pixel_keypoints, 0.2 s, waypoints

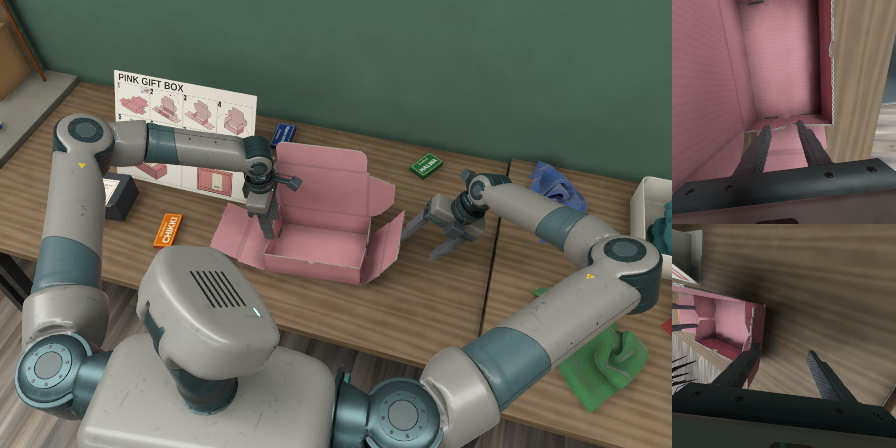R 198 52 1347, -46 46 75, 86 43 27, 86. L -163 3 1415, 4 57 82, -16 81 -56, 48. Base. Camera 1972, -3 -62 -79

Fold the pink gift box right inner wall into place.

R591486496543507495582536497 L428461505432522503438486506 B500500500
